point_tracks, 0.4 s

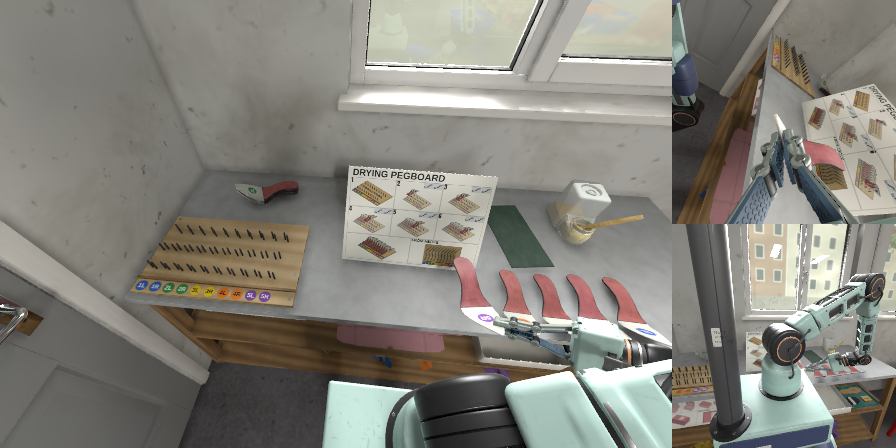R 375 228 615, -80 -7 59, -6 -98 -20, 3. Base. Head 6 49. Camera 757, 0 -66 -75
0: (572.8, 342.7, 0.544)
1: (502.0, 329.5, 0.617)
2: (502.6, 320.4, 0.613)
base: (0.000, 0.000, 0.000)
head: (0.101, 0.852)

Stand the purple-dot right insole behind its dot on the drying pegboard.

0: (534.1, 287.8, 0.552)
1: (469.9, 286.7, 0.629)
2: (468.3, 280.4, 0.620)
head: (0.098, 0.850)
